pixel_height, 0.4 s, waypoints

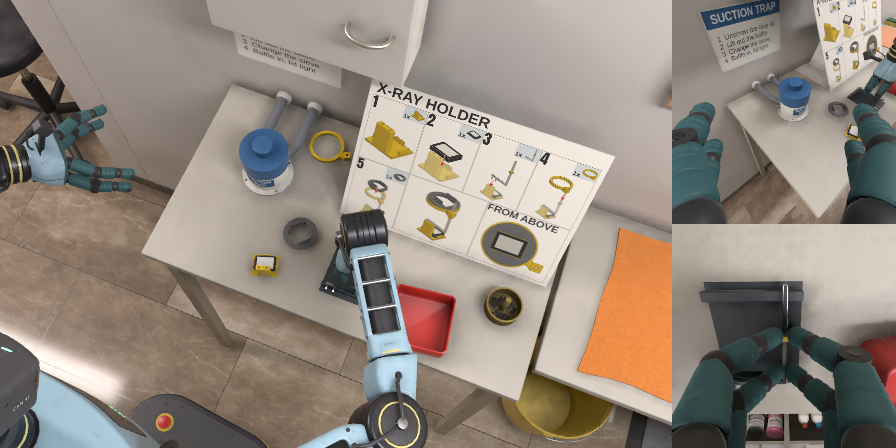R 46 1230 406, 0 100 -1, 93 0 -37, 2, tips 19 -8 130, 19 10 131, -19 7 131, -19 -6 131. L -370 997 550, 81 43 41, 46 0 -89, 112, tips 19 66 131, 19 -66 131, -19 -66 131, -19 66 131. Base. Camera 1252, 0 92 38, 100 0 0

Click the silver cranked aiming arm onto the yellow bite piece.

R359274028500500500498t500520489i500468480m500472481r500529480 L110148255500500500500
